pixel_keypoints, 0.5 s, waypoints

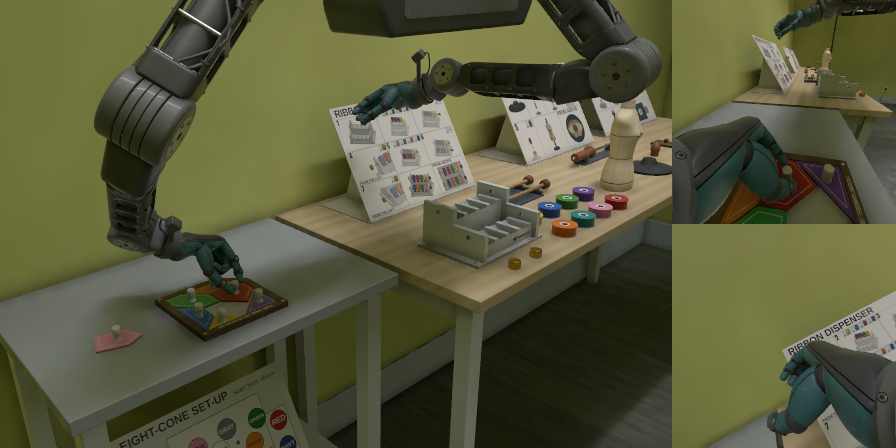R 60 -248 1443, -82 57 6, -19 -36 91, 50, tips 15 14 124, 21 79 125, 4 79 126, -12 80 122. L -198 112 1213, 56 81 17, -37 42 -83, 11, tips 15 -28 124, 15 -66 126, 7 -42 73, -10 -40 66. Base. Camera 580, -2 -93 -37

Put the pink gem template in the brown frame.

R568291500528342502522332498t500500500i500500501r500500500 L354490487387573485397559489t500502500i500498500m499499501r500500499 B500500500
